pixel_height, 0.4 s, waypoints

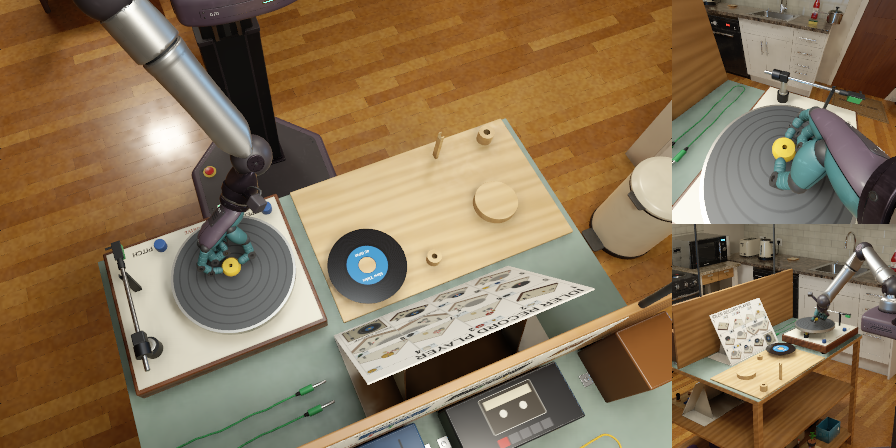R -210 1019 378, 22 86 -47, -91 0 -42, 19, tips 17 23 107, 17 69 108, 6 45 62, -10 43 56, -22 42 50. Base. Camera 1161, 0 91 42, 100 0 0

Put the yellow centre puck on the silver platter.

R232269134500500500485t500504498i501495498m500499501r500500500l500500500 B500500500
